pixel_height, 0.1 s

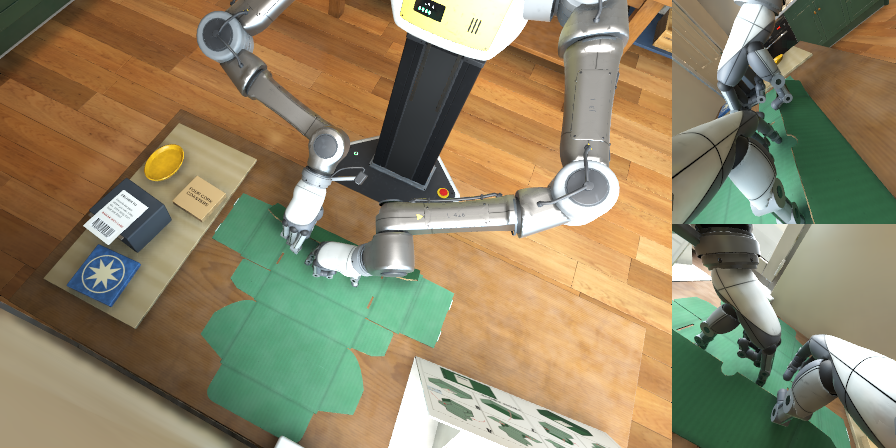R 5 935 438, -7 98 -16, -43 -18 -88, 6, tips 18 38 118, 17 73 124, 7 47 80, -11 44 71. L 74 974 385, -3 100 -3, 94 2 -35, 72, tips 9 10 132, 17 -109 135, 6 -47 80, -11 -44 71. Base. Camera 989, 8 88 46, 100 -9 0

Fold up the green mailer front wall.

R300241038501500501535t494464507i500500500m500500500r500500500 L331271002501500499485t501495501i501511502m500500500r500500500 B500500500
